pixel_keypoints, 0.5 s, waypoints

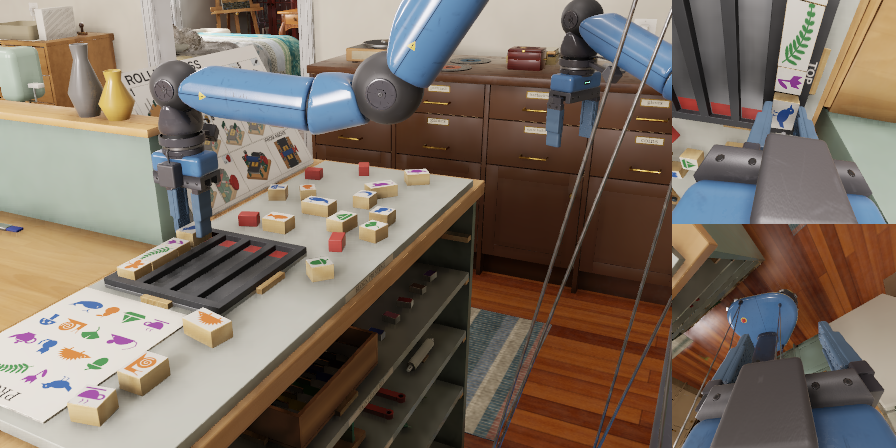R 464 -175 1348, 3 93 37, 81 -24 54, 94. L -229 3 1090, 4 93 37, -88 -15 46, 33. Base. Camera 456, -3 -93 -37

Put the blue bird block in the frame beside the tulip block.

L346402497338506500371515494 B500500500
